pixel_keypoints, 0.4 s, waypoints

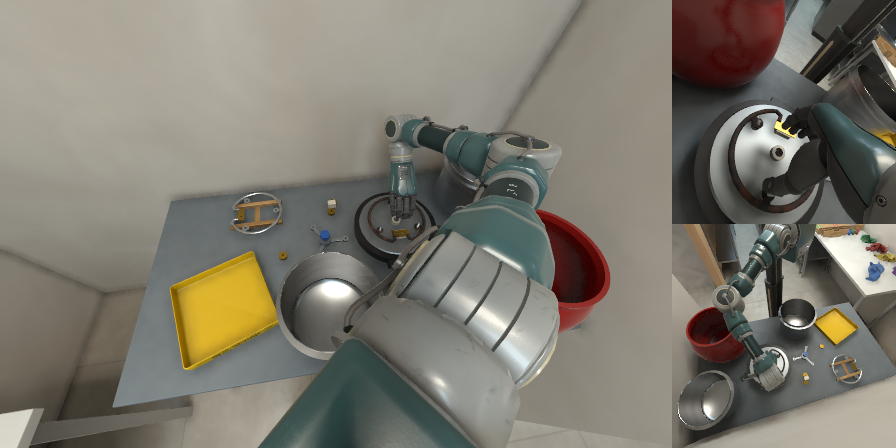R 212 -65 769, 10 55 83, 3 83 -55, 76, tips 15 1 125, 21 92 125, 4 93 125, -12 93 122, -28 94 107. Base. Head -48 56. Camera 733, 0 -56 -83

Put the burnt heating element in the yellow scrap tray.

R572432516563453516570492511t500500500i500500500m500500500r500500500 B500500500 E500500
